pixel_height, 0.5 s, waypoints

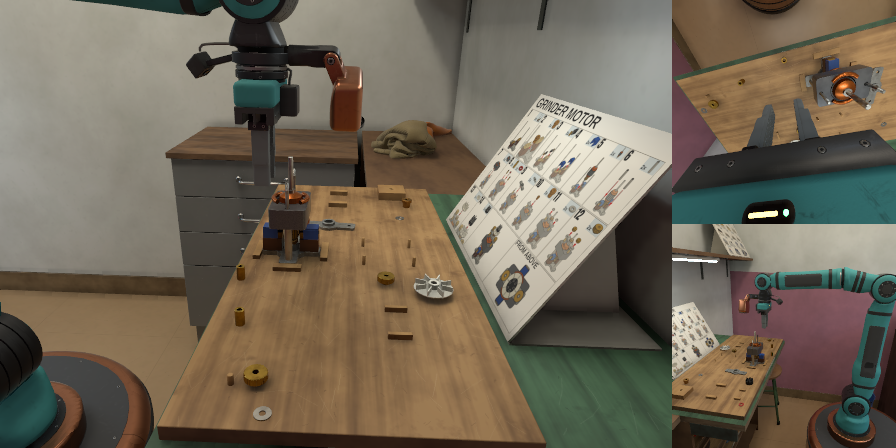R -91 170 597, -1 100 1, 4 -1 100, 28. Camera 357, 1 38 93, 100 -2 0

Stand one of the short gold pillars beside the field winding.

R237286072499500499499
